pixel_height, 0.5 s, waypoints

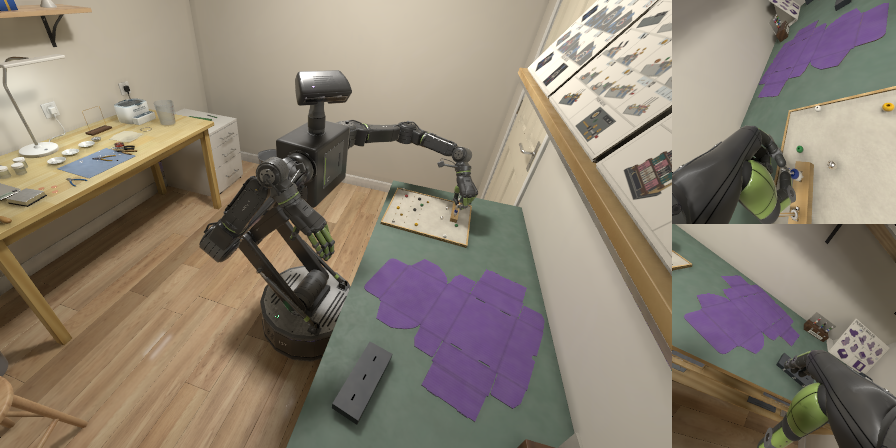R -31 585 681, 0 100 0, 89 0 -45, 96, tips 15 -12 123, 21 106 124, 4 106 125, -13 107 122, -28 104 102. L 578 762 1177, 0 100 0, -22 0 98, 1, tips 18 -34 106, 18 -57 108, 7 -45 64, -10 -42 57, -22 -41 52. Base. Camera 835, 4 60 80, 100 -6 0

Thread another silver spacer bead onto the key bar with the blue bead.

R310243251 L456209057500500500499t500497498i501503498m500500501r500500500l501501501 B500500500
